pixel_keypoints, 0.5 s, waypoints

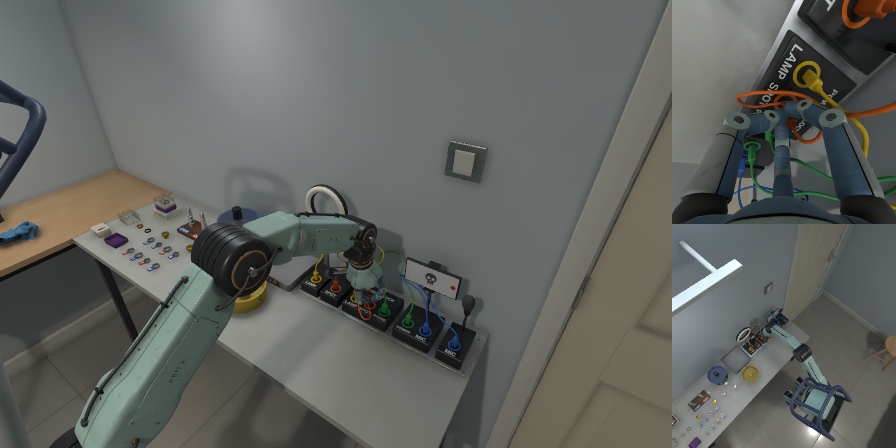R 92 207 1045, 17 74 65, 52 -63 58, 2, tips 0 -3 142, 12 2 145, -11 3 144. Base. Camera 818, -1 -84 -54

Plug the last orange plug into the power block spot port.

R526566500531611503532606498t500507496i480493488m518493489 B500500500
